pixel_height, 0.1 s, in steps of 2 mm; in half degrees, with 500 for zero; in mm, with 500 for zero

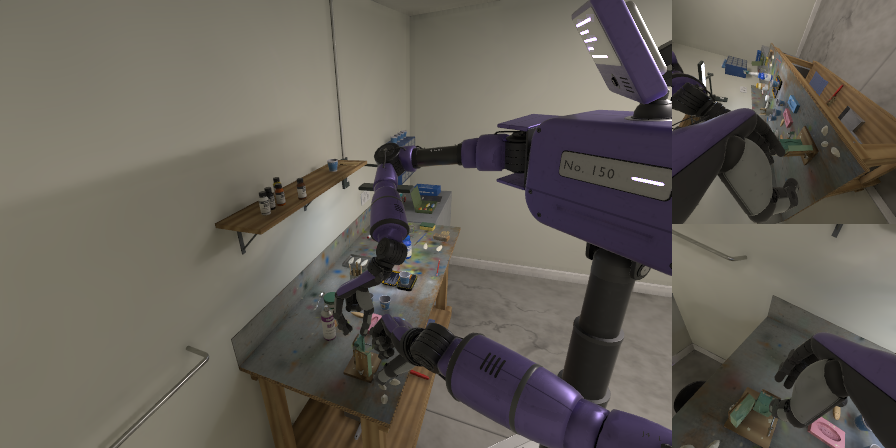R -6 866 1000, -1 96 -26, -89 11 44, 39, tips 26 50 218, 42 115 219, 11 115 220, -17 70 116, -37 69 104. L 62 830 780, -59 79 19, -30 0 -95, 34, tips 27 -40 206, 27 -124 208, 11 -76 130, -17 -70 116, -38 -68 104. Camera 1015, -4 40 92, 100 9 0

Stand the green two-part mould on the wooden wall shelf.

R358329072507510506501t501499500i500500500m500500500r500500500l501500500 L382371100499493496501t500501500i499500500m500501500r500500499l501500500
